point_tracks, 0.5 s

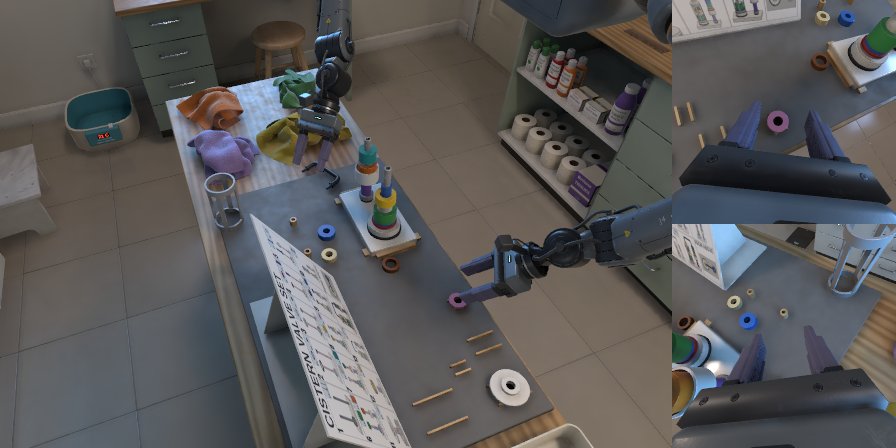R -66 -149 1219, -29 96 5, -91 -29 30, 53. L 270 121 1021, -70 37 61, 19 -72 66, 60. Base. Camera 1697, -2 -68 -73
0: (322.1, 114.5, 1.213)
1: (321.2, 165.8, 1.208)
2: (294.7, 158.2, 1.230)
10: (521.8, 263.2, 0.948)
11: (467.6, 266.8, 1.047)
12: (466.9, 298.3, 0.994)
base: (0.000, 0.000, 0.000)

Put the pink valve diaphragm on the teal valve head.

0: (322.0, 114.5, 1.212)
1: (321.2, 165.9, 1.207)
2: (294.6, 158.2, 1.229)
10: (520.5, 266.0, 0.954)
11: (466.1, 270.4, 1.052)
12: (466.4, 301.9, 0.998)
